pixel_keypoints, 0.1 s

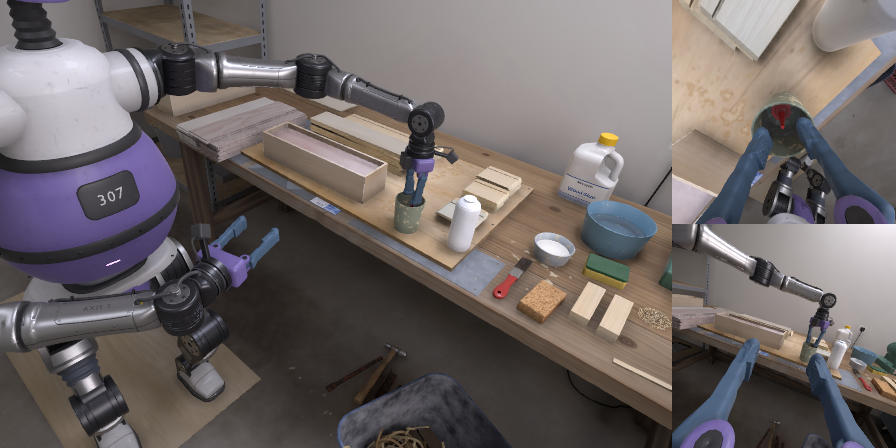R -154 14 838, 45 -57 69, 89 30 -33, 60. L 202 -79 1149, -5 80 60, 23 59 -77, 32. Camera 721, 5 -80 -60

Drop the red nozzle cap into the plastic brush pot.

R380569500403500500437519500 L582393500
